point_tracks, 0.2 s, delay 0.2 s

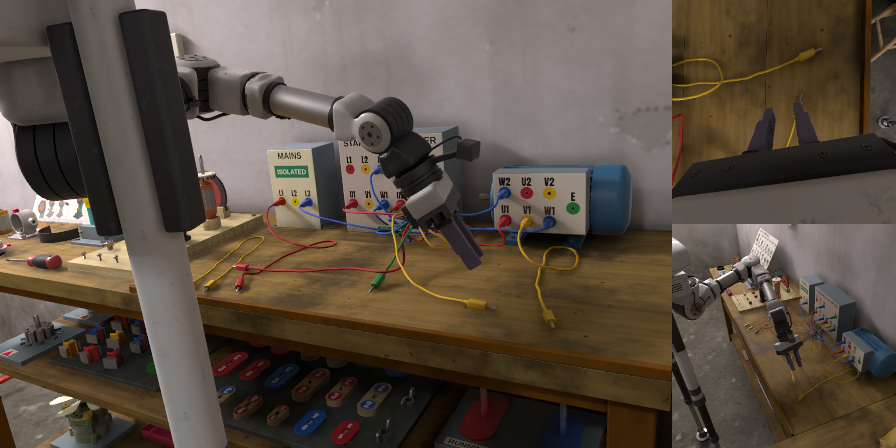R 194 45 790, 57 82 6, -31 29 -91, 27. Base. Camera 343, -11 -96 -26
0: (424.1, 185.1, 0.783)
1: (472.7, 249.0, 0.811)
2: (469.9, 260.0, 0.769)
base: (0.000, 0.000, 0.000)

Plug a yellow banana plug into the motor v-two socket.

0: (421.1, 198.3, 0.781)
1: (470.5, 263.3, 0.805)
2: (464.3, 275.2, 0.764)
